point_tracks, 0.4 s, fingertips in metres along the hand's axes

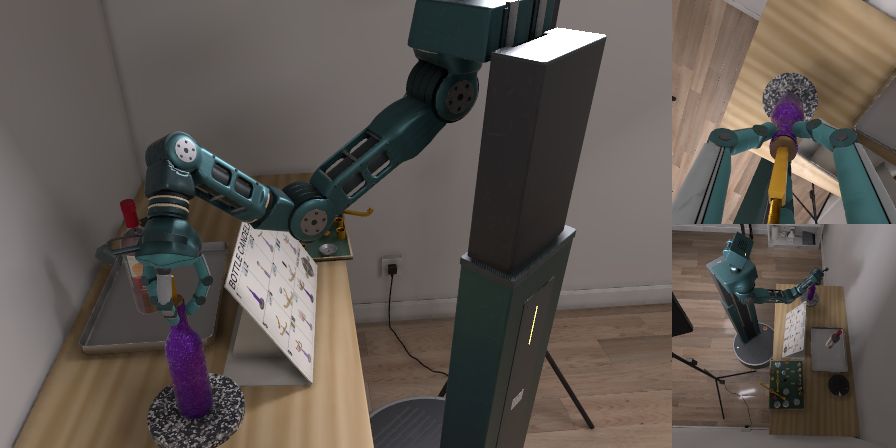R -254 136 891, -2 92 40, -3 -40 92, 24, tips 0 -19 152, 18 10 152, -18 11 152. Base. Camera 901, -2 -85 -52
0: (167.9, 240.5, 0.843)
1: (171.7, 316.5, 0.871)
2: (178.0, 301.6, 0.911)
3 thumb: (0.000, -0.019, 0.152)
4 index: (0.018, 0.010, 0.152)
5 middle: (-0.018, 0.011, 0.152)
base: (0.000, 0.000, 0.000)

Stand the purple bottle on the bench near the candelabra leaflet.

0: (173.9, 256.0, 0.861)
1: (178.0, 327.5, 0.894)
2: (182.0, 317.6, 0.921)
3 thumb: (0.000, 0.010, 0.134)
4 index: (-0.016, -0.009, 0.126)
5 middle: (0.016, -0.009, 0.125)
